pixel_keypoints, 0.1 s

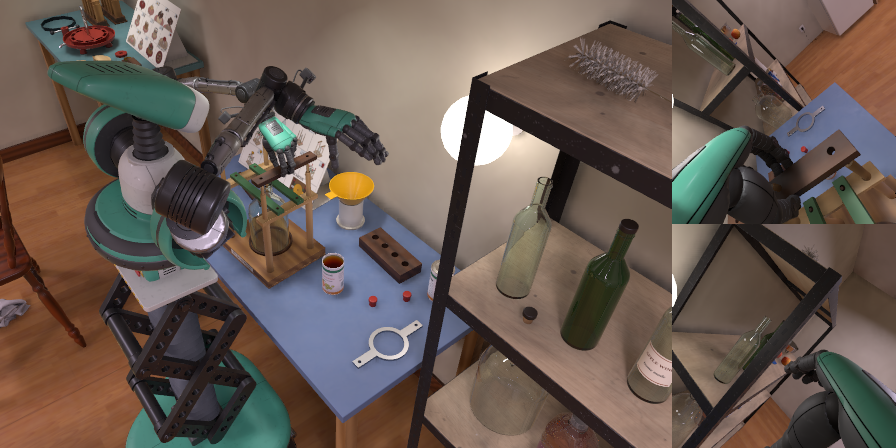R 44 -131 1159, 43 80 42, 79 -10 -60, 96, tips 15 -12 123, 21 106 124, 4 106 125, -13 107 122, -28 104 102. L -152 -154 1590, 9 72 69, -65 -48 59, 27, tips 15 -26 124, 24 -69 125, 6 -69 125, -10 -43 56, -22 -42 51. Base. Camera 2045, 1 -75 -66

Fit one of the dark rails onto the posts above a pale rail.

R495322500t500500500i500500500r500500500 L437361501441412498447420503t502485496i499507498m499507497r500500500l501501501
